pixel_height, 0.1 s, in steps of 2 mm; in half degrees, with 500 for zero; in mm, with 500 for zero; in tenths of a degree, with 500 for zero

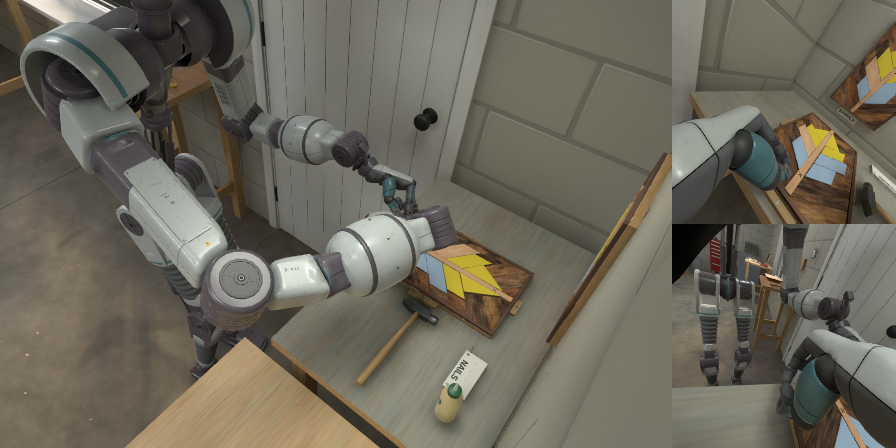R 110 962 811, -26 97 -1, -39 -9 92, 0, tips 24 48 133, 28 66 136, 9 55 85. L 220 985 960, 18 51 -84, -96 -11 -27, 0, tips 20 -47 153, 26 -64 155, 9 -54 90. Base. Camera 1897, 2 73 69, 100 -3 0

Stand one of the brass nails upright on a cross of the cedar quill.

R371249470499518506501t501503499i500498499m500500500 L404217456t501498500i500498500m500500499 B500500500
